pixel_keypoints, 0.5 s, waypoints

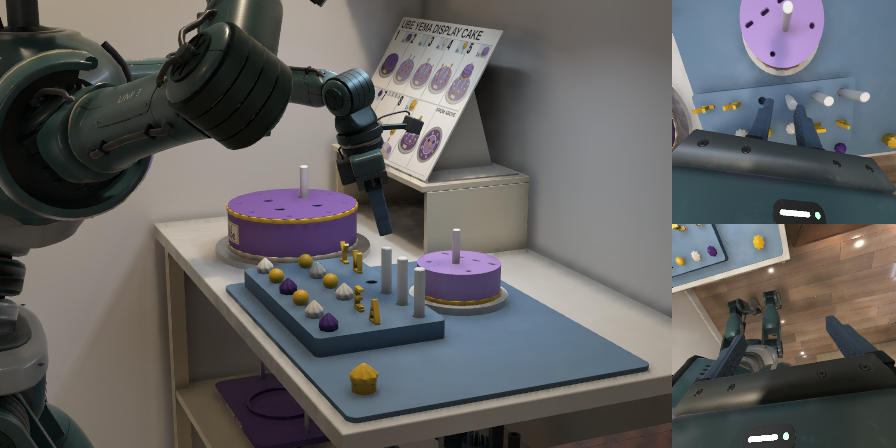R -100 -117 1161, 1 97 25, 36 23 -90, 110. L 73 -1 1627, 26 93 27, 5 27 -96, 30. Base. Camera 557, -1 -97 -26

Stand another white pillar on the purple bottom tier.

R404172500 L529400493550518492549505492
